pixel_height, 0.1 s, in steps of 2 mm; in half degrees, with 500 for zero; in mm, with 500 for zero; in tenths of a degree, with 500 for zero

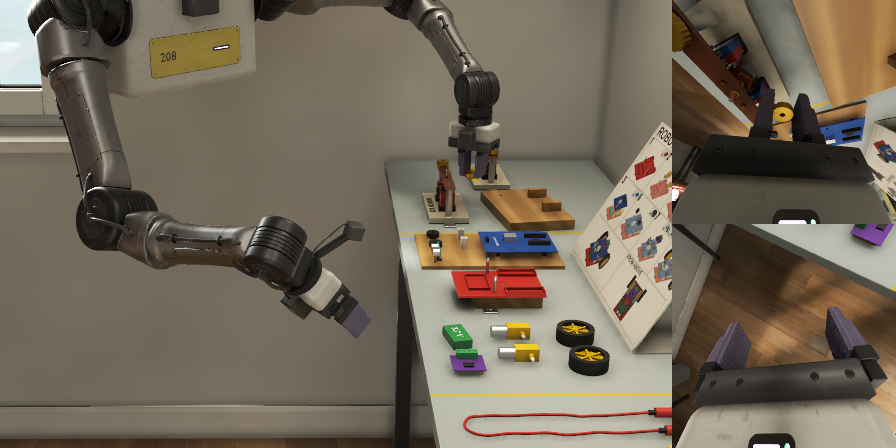R 4 652 1384, 51 74 44, 61 5 -79, 94. L 291 634 2044, 0 100 0, 85 0 -53, 24. Base. Camera 1557, 0 35 94, 100 0 0

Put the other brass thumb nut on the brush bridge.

R337309453 L471165466500482500476 B500500500
